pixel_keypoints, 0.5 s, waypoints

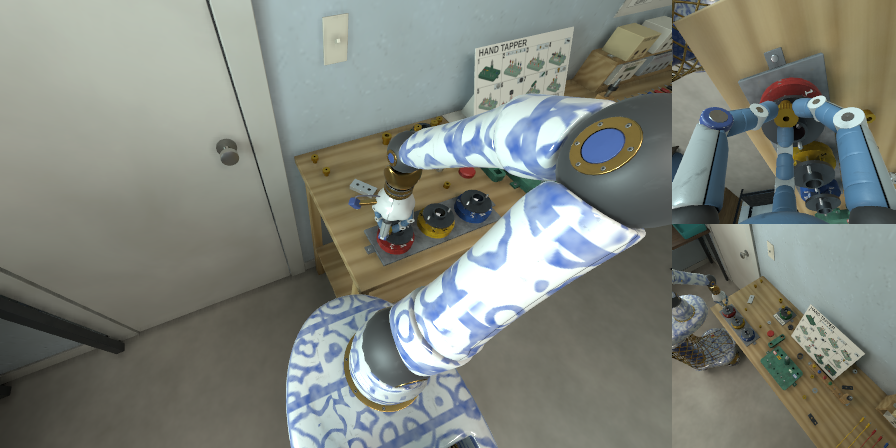R 131 13 718, 1 57 82, 42 -75 51, 18, tips 0 -15 144, 16 9 146, -15 10 145. Base. Head -22 55. Camera 675, 0 -57 -82

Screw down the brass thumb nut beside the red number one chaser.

R557461500545506515554506487t500512493i477489486m518486488 B500500500
